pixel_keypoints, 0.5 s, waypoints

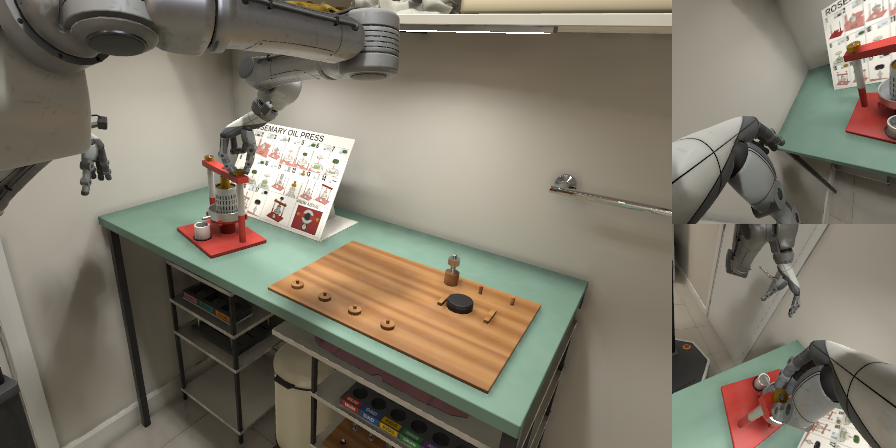R -242 -140 1108, -3 93 38, -98 -11 19, 18, tips 16 34 134, 26 68 135, 7 69 135, -11 44 71. L -581 -101 1072, -3 92 38, 17 38 -91, 104, tips 9 10 133, 25 -112 135, 6 -113 135, -11 -113 131. Base. Camera 1370, 3 -92 -38

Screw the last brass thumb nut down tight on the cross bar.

R401343500406417498401415503t503531486i496483493m499485493r500500495 L253363500253448500270426500 B500501500
